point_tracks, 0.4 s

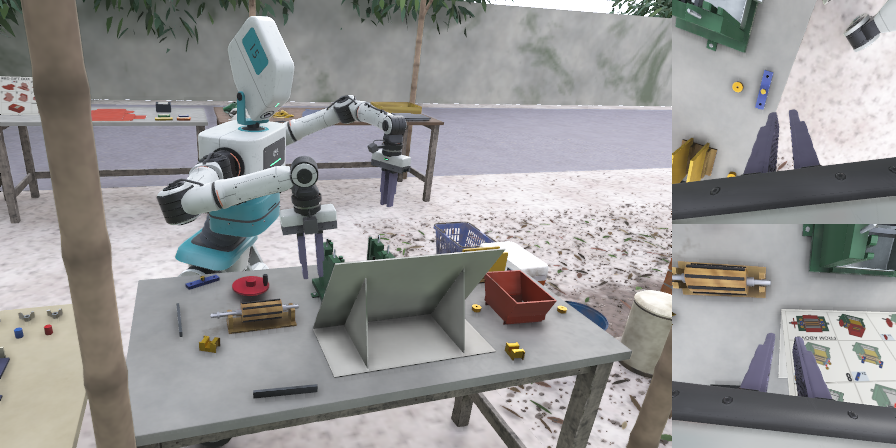R -58 118 1202, 5 92 40, 98 -13 16, 26. L 171 -74 1636, -5 93 38, -71 -30 64, 16. Base. Camera 748, 5 -93 -37
0: (308.0, 226.5, 1.154)
1: (302.5, 272.1, 1.198)
2: (320.8, 269.5, 1.205)
10: (389.2, 166.6, 1.591)
11: (381.8, 199.6, 1.648)
12: (390.0, 202.5, 1.625)
base: (0.000, 0.000, 0.000)

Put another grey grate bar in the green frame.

0: (294.0, 246.1, 1.092)
1: (291.4, 290.8, 1.148)
2: (309.4, 292.7, 1.133)
10: (389.2, 166.6, 1.591)
11: (381.8, 199.7, 1.648)
12: (390.0, 202.6, 1.625)
